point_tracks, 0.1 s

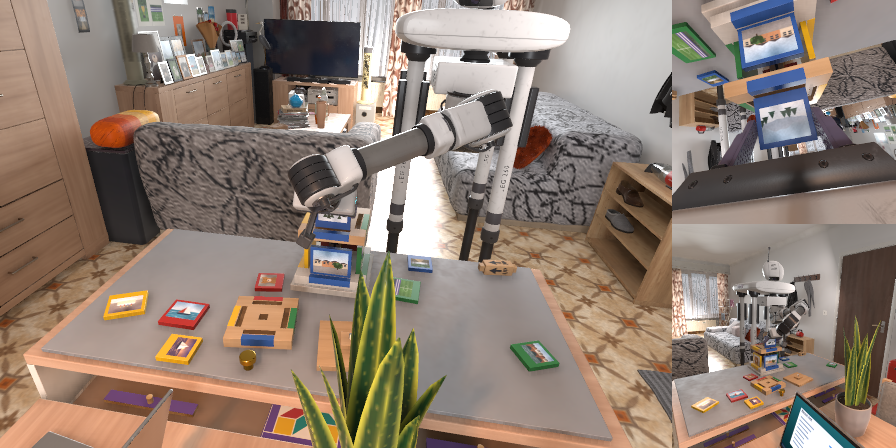R -7 -28 839, 12 17 98, -98 -11 14, 75. Base. Camera 568, 3 -89 -46
0: (322.9, 195.8, 0.722)
1: (354.0, 211.9, 0.832)
2: (309.4, 207.1, 0.846)
base: (0.000, 0.000, 0.000)

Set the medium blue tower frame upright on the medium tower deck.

0: (322.9, 199.2, 0.724)
1: (351.6, 214.5, 0.836)
2: (311.7, 210.2, 0.848)
